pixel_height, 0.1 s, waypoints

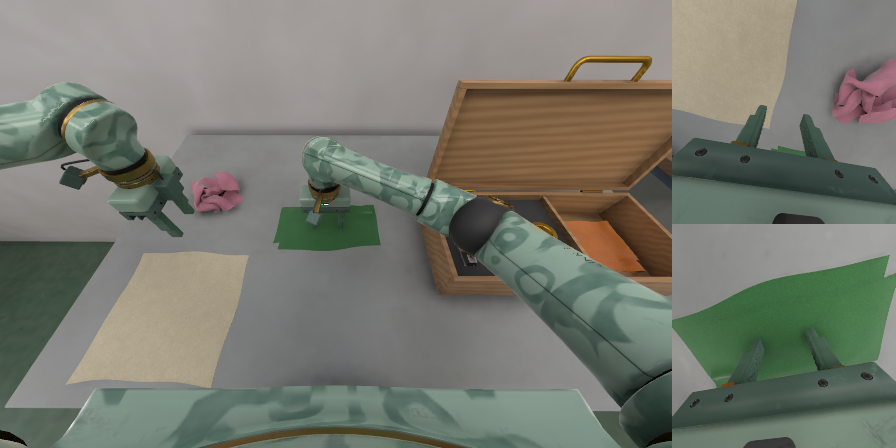R -24 478 344, 0 100 0, -100 0 -1, 60. L -318 369 274, 0 100 0, 2 0 100, 48. Base. Head 0 54. Camera 492, 0 81 58, 100 0 0

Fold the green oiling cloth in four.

R326223011501501500497 L180219122499500500500 B500500500 E499500
